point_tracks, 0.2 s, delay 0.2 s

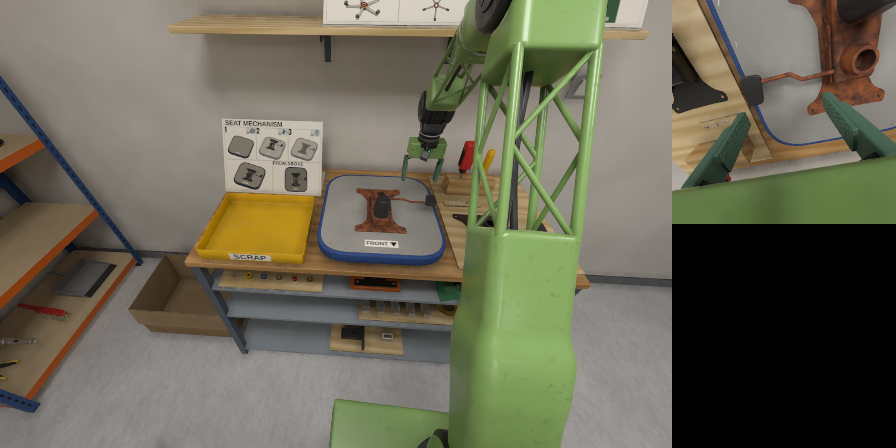R 291 -163 962, 1 72 69, -100 -4 5, 98. Base. Camera 1534, 0 -72 -69
0: (425.8, 144.9, 0.879)
1: (435.3, 177.0, 0.959)
2: (401.1, 175.9, 0.965)
base: (0.000, 0.000, 0.000)

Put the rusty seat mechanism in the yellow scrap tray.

0: (399.1, 150.3, 0.853)
1: (411.0, 182.9, 0.933)
2: (376.1, 181.7, 0.938)
